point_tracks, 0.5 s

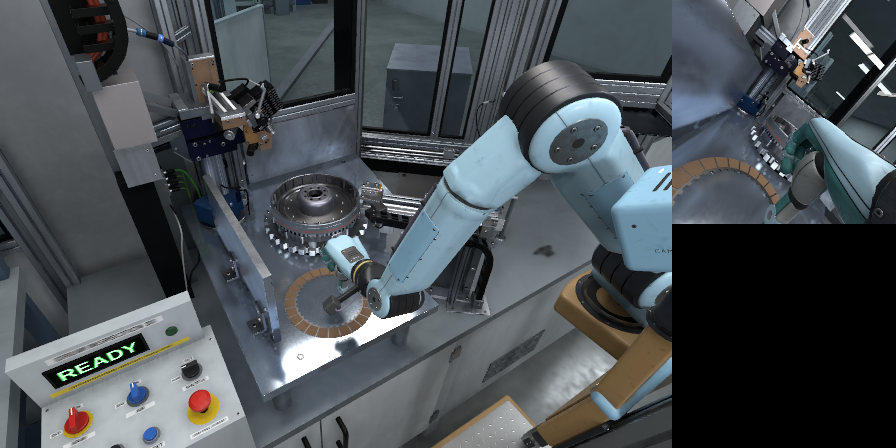R -19 89 891, -30 29 91, -40 -90 15, 53, tips 15 -36 107, 19 31 93, 5 33 83, -9 31 87, -17 32 72. Camera 727, 0 -77 -64
0: (343.4, 250.0, 0.782)
1: (333.2, 276.7, 0.886)
2: (320.3, 247.2, 0.897)
3: (0.015, -0.036, 0.107)
4: (0.019, 0.031, 0.093)
5: (0.005, 0.033, 0.083)
6: (-0.009, 0.031, 0.087)
7: (-0.017, 0.032, 0.072)

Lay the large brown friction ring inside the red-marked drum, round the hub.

0: (339.7, 268.5, 0.783)
1: (330.2, 292.5, 0.887)
2: (317.5, 262.8, 0.898)
3: (0.014, -0.036, 0.107)
5: (0.005, 0.034, 0.083)
7: (-0.017, 0.032, 0.073)
